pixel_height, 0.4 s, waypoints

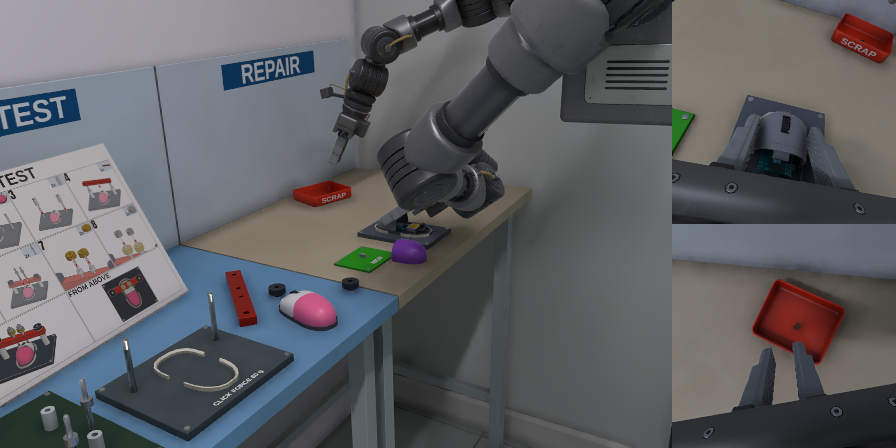R -20 363 1510, -41 91 10, 24 0 97, 20. L 100 433 1270, -69 59 43, 53 0 85, 51. Base. Camera 474, -2 33 94, 100 5 0

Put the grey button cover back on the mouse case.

R334157111 L393215037500500500486 B500500500
